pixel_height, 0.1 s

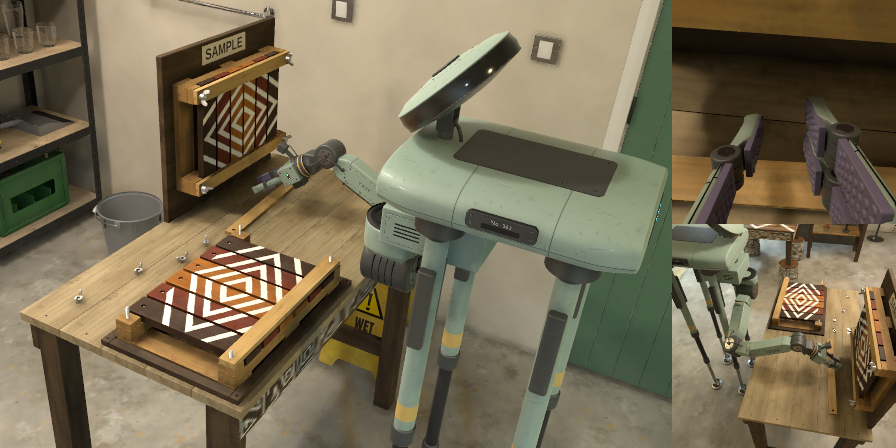R -142 946 1867, -76 59 29, 36 0 93, 30. Base. Camera 1006, 4 49 87, 100 -7 0

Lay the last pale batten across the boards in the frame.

R262185058507491488516 B500500500
